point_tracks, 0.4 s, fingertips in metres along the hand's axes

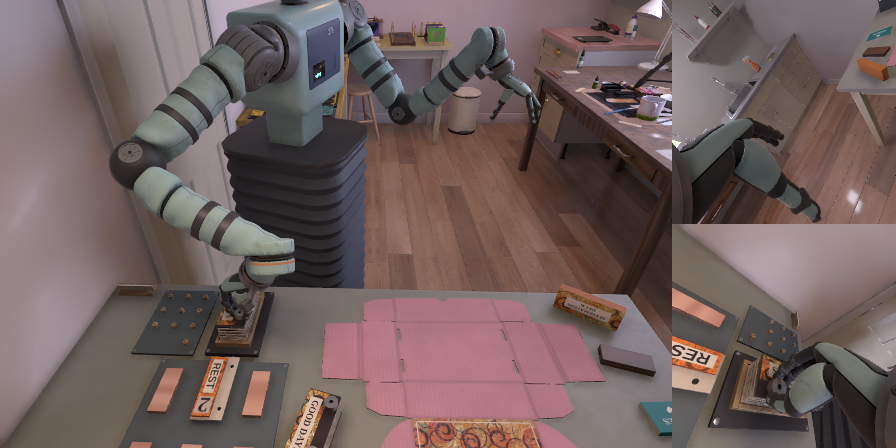R -194 179 841, 3 82 57, -85 -28 44, 15, tips 13 25 104, 20 53 106, 5 53 105. L 468 -280 1100, 2 82 57, -92 -21 34, 81, tips 13 10 103, 18 -89 104, 3 -90 105. Base. Camera 1519, -3 -82 -57
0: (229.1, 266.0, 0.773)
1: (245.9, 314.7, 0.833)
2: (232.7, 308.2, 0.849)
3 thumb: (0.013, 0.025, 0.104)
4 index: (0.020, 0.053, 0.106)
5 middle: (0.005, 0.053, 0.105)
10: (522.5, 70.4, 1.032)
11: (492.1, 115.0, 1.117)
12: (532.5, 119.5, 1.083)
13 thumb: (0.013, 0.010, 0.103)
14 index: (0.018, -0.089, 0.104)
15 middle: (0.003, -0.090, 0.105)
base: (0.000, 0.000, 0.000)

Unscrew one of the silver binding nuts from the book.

0: (228.8, 265.6, 0.773)
1: (244.2, 310.8, 0.841)
2: (233.7, 311.4, 0.840)
3 thumb: (0.013, 0.033, 0.102)
4 index: (0.019, 0.048, 0.104)
5 middle: (0.005, 0.048, 0.103)
10: (522.2, 70.4, 1.032)
11: (491.9, 115.0, 1.117)
12: (532.3, 119.5, 1.083)
